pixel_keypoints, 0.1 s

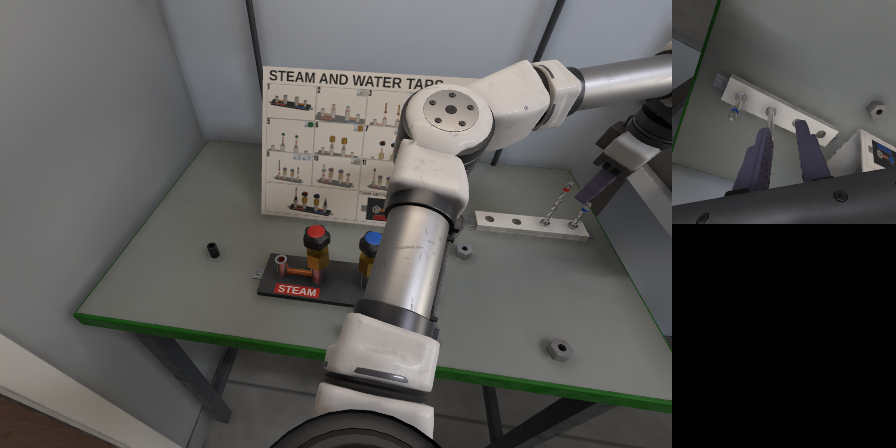R 437 -55 568, -10 60 80, -82 41 -40, 24. Base. Head 8 46. Camera 515, 0 -70 -72

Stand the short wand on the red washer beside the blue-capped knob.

R823359544768432539755445541 B500500500
